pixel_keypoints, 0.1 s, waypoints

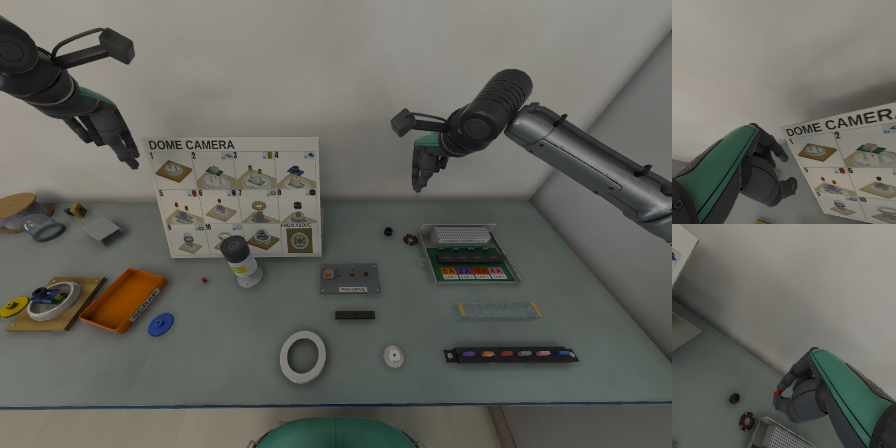R 176 -89 485, 1 67 75, -1 -75 67, 0, tips 15 36 124, 16 55 126, 6 44 73, -10 40 64, -21 39 58. L -383 -128 421, 0 67 74, 49 64 -59, 14, tips 15 -26 125, 15 -67 126, 6 -43 75, -10 -40 66, -22 -39 60. Base. Head 0 32. Camera 1178, 0 -68 -74

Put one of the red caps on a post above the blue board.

R597355499581442499578433499t500502499i500498499m500500500r500500500l500500500 L243290501296406497297391505t500500500i500500500m500500500r500500500l500500500 B497517500 E502502
